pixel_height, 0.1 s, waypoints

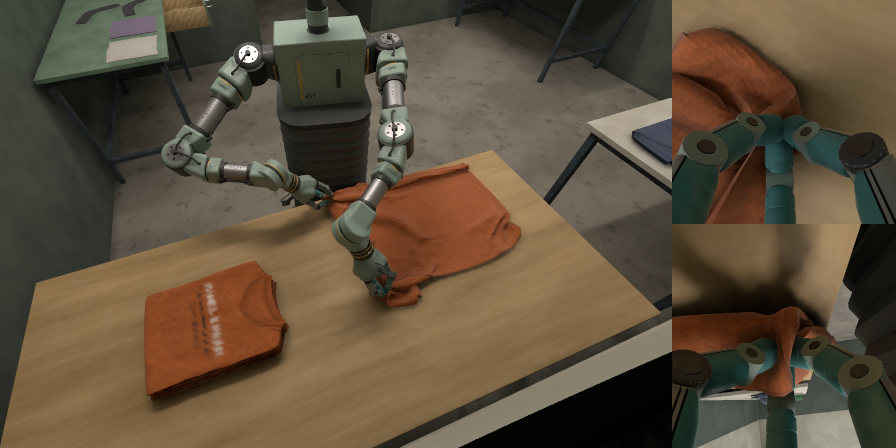R -52 841 762, 64 72 26, 13 -44 89, 1, tips 0 -11 146, 7 3 147, -7 1 148. L 109 840 408, 37 89 -26, -34 -13 -93, 0, tips 0 7 148, 7 -3 147, -6 -7 148. Base. Camera 893, -2 79 61, 100 2 0

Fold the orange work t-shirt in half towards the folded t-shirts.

R321201040501500499540t500528481i464480465m537481464 L375293041501500501547t500468476i464520465m537524463 B500500500
